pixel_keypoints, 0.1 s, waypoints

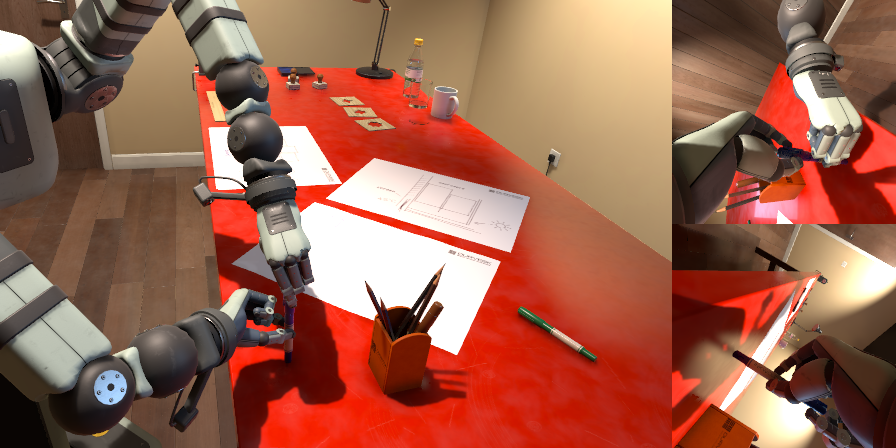R -69 138 670, 82 24 52, -35 -51 78, 2, tips 13 29 104, 13 49 105, 6 37 56, -9 35 49. L -60 89 642, 15 86 49, -29 -43 85, 7, tips 13 -26 105, 13 -54 105, 5 -37 62, -8 -34 55. Camera 525, 7 -86 -50

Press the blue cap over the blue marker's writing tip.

R362633501450658504447645498t501505499i501494498m500500500r500500499 L433480501451595496455607505t500494500i501506500m500500500r500500500
